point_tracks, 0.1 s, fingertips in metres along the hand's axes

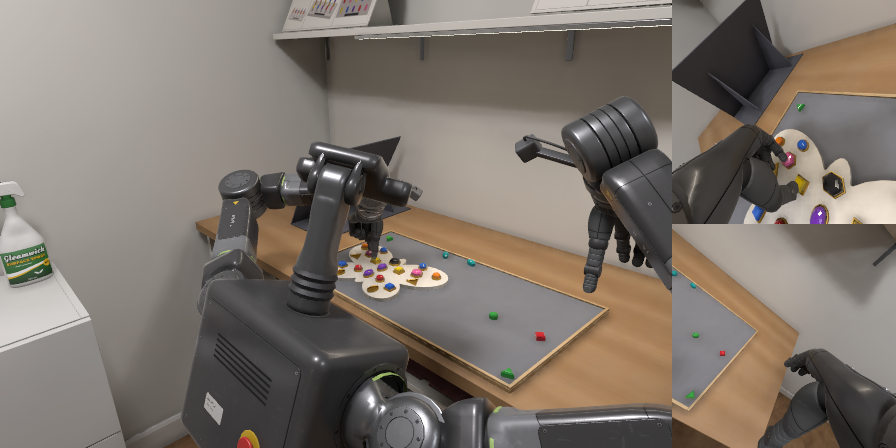R 369 61 664, 6 93 36, 77 -27 58, 96, tips 15 -12 123, 21 106 124, 4 106 125, -13 107 122, -28 104 102. L 92 64 1250, 5 93 37, 14 36 -92, 18, tips 15 -23 124, 15 -70 125, 7 -43 74, -10 -41 65, -22 -39 60. Base. Camera 561, -6 -93 -36
0: (623.5, 182.2, 0.621)
1: (589.3, 282.6, 0.630)
2: (628.4, 254.9, 0.697)
3 thumb: (0.015, -0.012, 0.123)
4 index: (0.021, 0.106, 0.124)
5 middle: (0.004, 0.106, 0.125)
6 ring: (-0.013, 0.107, 0.122)
7 little: (-0.028, 0.104, 0.102)
10: (370.2, 203.7, 1.206)
11: (372.9, 251.5, 1.232)
12: (369.7, 245.3, 1.268)
13 thumb: (0.015, -0.023, 0.124)
14 index: (0.015, -0.070, 0.125)
15 middle: (0.007, -0.043, 0.074)
16 ring: (-0.010, -0.041, 0.065)
17 little: (-0.022, -0.039, 0.060)
base: (0.000, 0.000, 0.000)

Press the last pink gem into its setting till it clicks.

0: (623.3, 181.9, 0.621)
1: (589.1, 282.2, 0.630)
2: (628.1, 254.6, 0.697)
10: (370.5, 201.2, 1.205)
11: (373.6, 250.1, 1.226)
12: (369.6, 242.4, 1.271)
13 thumb: (0.015, -0.016, 0.124)
14 index: (0.014, -0.078, 0.125)
15 middle: (0.007, -0.044, 0.073)
16 ring: (-0.010, -0.040, 0.066)
17 little: (-0.021, -0.039, 0.060)
